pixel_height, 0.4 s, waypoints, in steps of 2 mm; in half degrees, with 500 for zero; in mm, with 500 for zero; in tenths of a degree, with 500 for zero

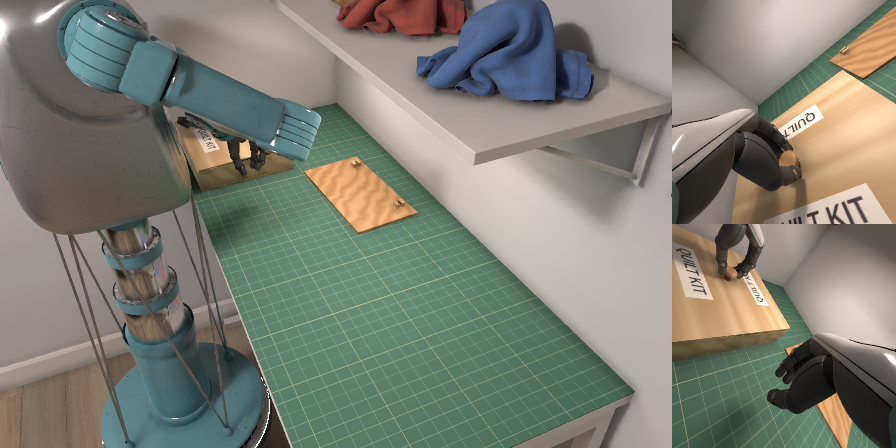R -236 684 1166, 0 100 0, 60 0 80, 20, tips 15 29 124, 21 64 125, 4 64 125. L -322 691 1412, 1 100 2, -80 2 -60, 23, tips 16 -27 124, 21 -64 126, 4 -65 125. Base. Camera 1587, -2 59 80, 100 4 0

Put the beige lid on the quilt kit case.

R248166451500500500501t500500500i500500500m500499500 L228124448500501500485t503468487i499522491m501510496 B500500500
